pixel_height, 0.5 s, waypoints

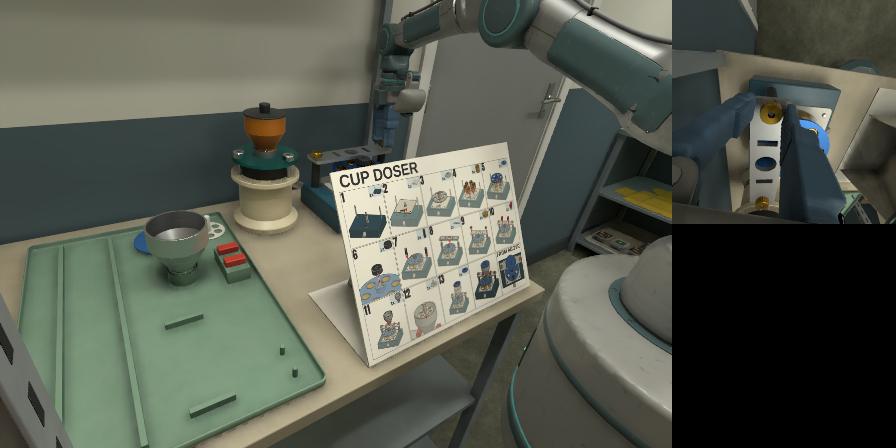R 164 320 1002, 4 99 -10, 40 -11 -91, 36. Base. Camera 483, 4 50 86, 100 -8 0

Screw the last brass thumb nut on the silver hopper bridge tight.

R388141162501398500464 B500500500
